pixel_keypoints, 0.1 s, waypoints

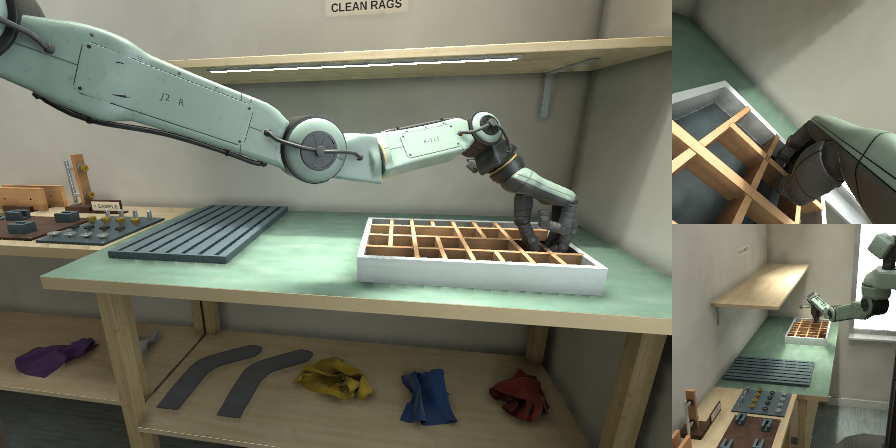R 413 46 691, 7 99 10, 98 -6 -17, 5, tips 19 43 149, 30 67 150, 9 67 150, -13 45 71. Base. Camera 295, -2 -96 -28

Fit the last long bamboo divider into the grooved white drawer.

R704444501696535501714534500t500500500i500501500m500501500r500500500 B500500501
